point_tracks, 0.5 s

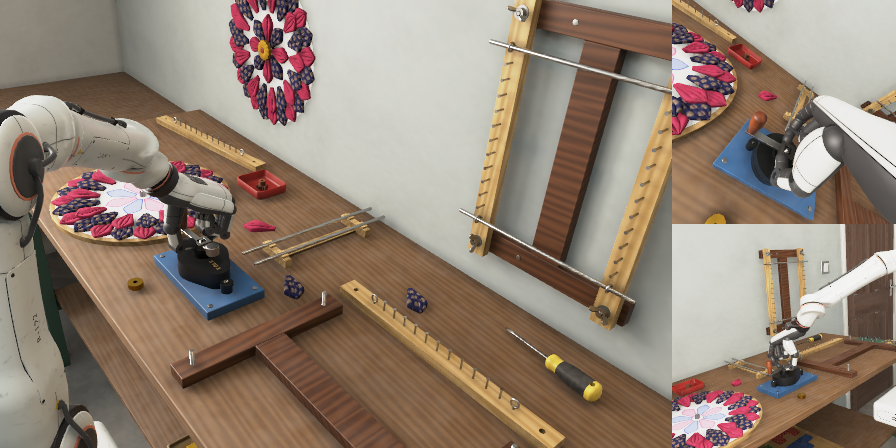R -265 43 1194, -6 83 55, 76 -32 57, 10, tips 24 43 154, 25 87 156, 9 64 90, -15 60 80, -31 60 72. Base. Camera 1524, 5 -86 -50
0: (197.5, 192.9, 1.127)
1: (194.4, 247.5, 1.185)
2: (208.0, 242.2, 1.202)
3: (0.024, 0.043, 0.154)
4: (0.025, 0.087, 0.156)
5: (0.009, 0.064, 0.090)
6: (-0.015, 0.060, 0.080)
7: (-0.031, 0.060, 0.072)
base: (0.000, 0.000, 0.000)

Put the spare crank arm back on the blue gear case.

0: (197.6, 196.4, 1.131)
1: (196.8, 249.7, 1.191)
2: (205.7, 246.2, 1.203)
3: (0.027, 0.067, 0.143)
4: (0.030, 0.064, 0.143)
